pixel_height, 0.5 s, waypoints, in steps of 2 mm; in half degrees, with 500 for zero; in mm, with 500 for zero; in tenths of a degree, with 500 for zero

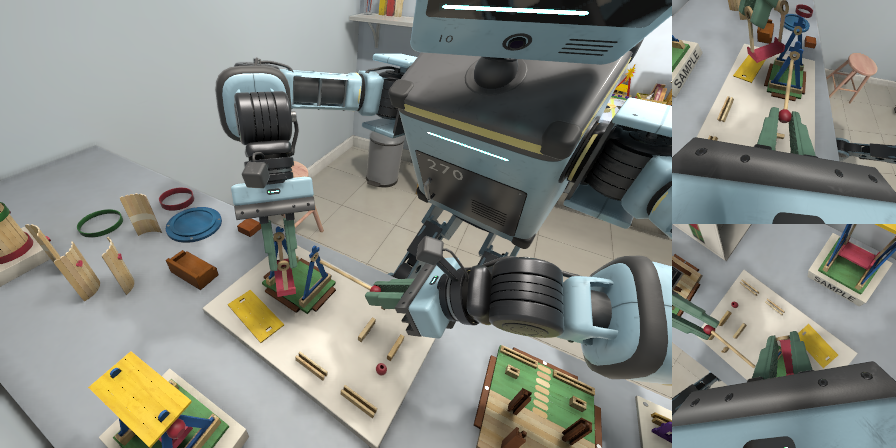R -74 356 339, 12 87 -48, -97 0 -24, 18. L 75 403 317, -67 58 47, 58 2 81, 16. Base. Camera 1326, 1 64 77, 100 -2 0

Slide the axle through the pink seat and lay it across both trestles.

R284266467501433500490 L378292461500500500496 B500500500
